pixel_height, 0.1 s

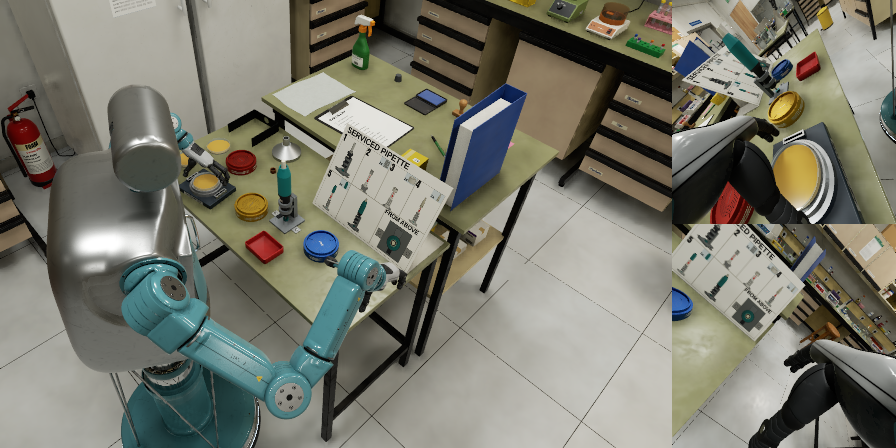R 149 1019 747, 0 100 0, 75 0 67, 96, tips 15 -12 123, 21 106 124, 4 106 125. L -396 1170 1321, 0 100 1, -97 0 24, 96, tips 15 25 116, 21 -118 116, 4 -119 118. Base. Camera 1226, 3 72 69, 100 -4 0

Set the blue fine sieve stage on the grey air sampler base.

R379294207 L205177065t500500500i500500500m500499500
